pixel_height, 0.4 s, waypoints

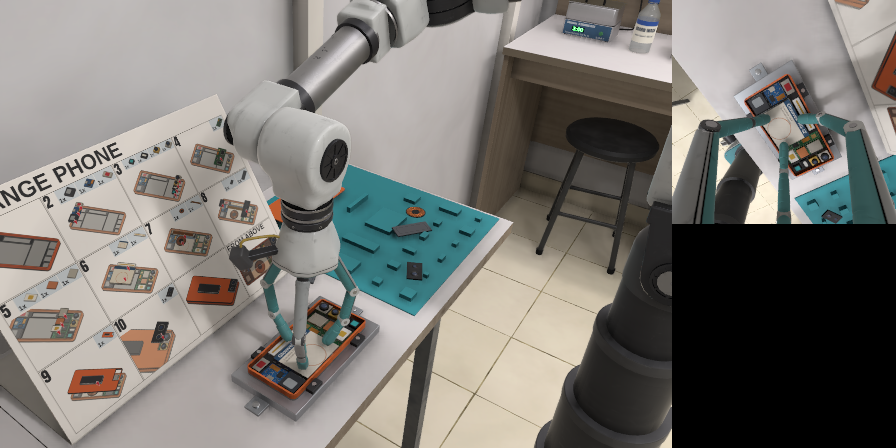R -25 586 570, -1 100 0, 9 0 100, 48, tips 0 -30 200, 26 15 199, -26 15 199. Base. Camera 626, 1 56 83, 100 -3 0

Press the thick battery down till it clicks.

R308357016500500500501t500500500i500500500m500500500 B500500500
